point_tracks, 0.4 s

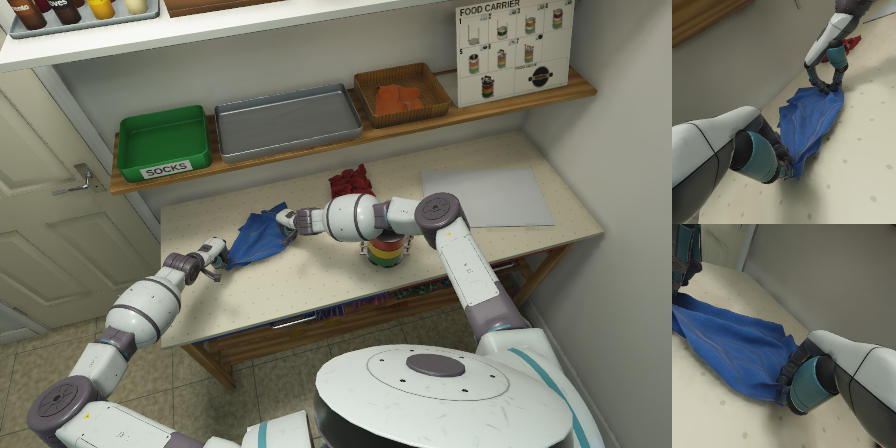R -177 41 1470, -2 53 85, -61 -68 41, 0, tips 23 52 151, 30 71 154, 6 72 153. L -398 136 1371, 5 47 88, -17 87 -46, 0, tips 21 -49 155, 30 -66 156, 5 -62 155. Base. Camera 2036, -2 -58 -81
0: (285.7, 216.7, 1.368)
1: (289.9, 235.7, 1.466)
2: (286.9, 232.0, 1.474)
3: (0.023, 0.052, 0.151)
4: (0.030, 0.071, 0.154)
5: (0.006, 0.072, 0.153)
10: (211.4, 247.4, 1.265)
11: (221.6, 264.0, 1.367)
12: (223.3, 258.8, 1.376)
13: (0.021, -0.049, 0.155)
14: (0.030, -0.066, 0.156)
15: (0.005, -0.062, 0.155)
base: (0.000, 0.000, 0.000)

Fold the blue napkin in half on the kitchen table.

0: (284.8, 213.4, 1.345)
1: (289.2, 232.9, 1.443)
2: (286.2, 229.2, 1.451)
3: (0.024, 0.069, 0.144)
4: (0.029, 0.057, 0.148)
5: (0.007, 0.067, 0.151)
10: (210.1, 245.4, 1.251)
11: (220.5, 262.4, 1.352)
12: (222.2, 257.1, 1.361)
13: (0.024, -0.081, 0.142)
14: (0.029, -0.045, 0.147)
15: (0.007, -0.052, 0.150)
